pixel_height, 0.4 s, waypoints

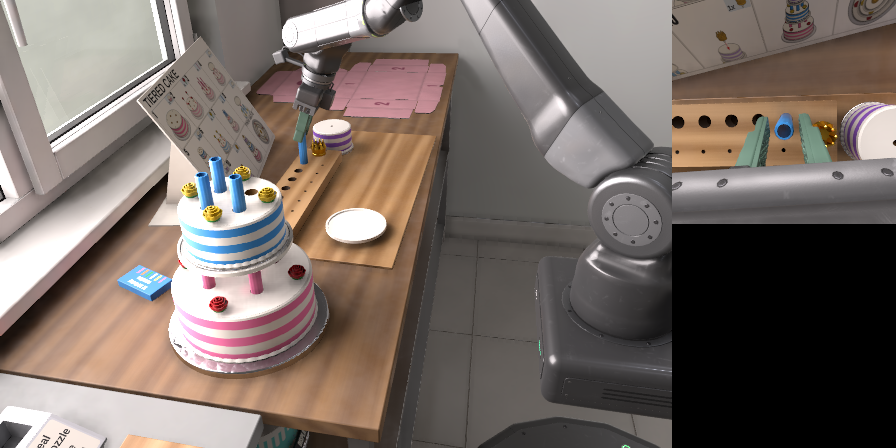R -104 508 1184, -33 94 7, 22 0 97, 30. Base. Camera 612, -3 53 84, 100 6 0

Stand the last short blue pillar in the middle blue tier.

R301131104500500500483 B500500500
